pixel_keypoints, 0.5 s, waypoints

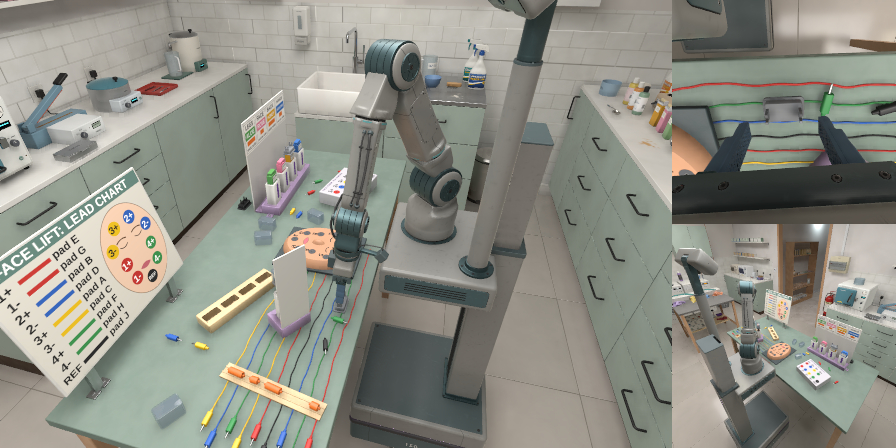R 18 171 1076, -8 80 60, -21 57 -79, 72. Base. Camera 831, -1 -81 -58

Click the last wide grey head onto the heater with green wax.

R508565529508597522500628533 B500500500
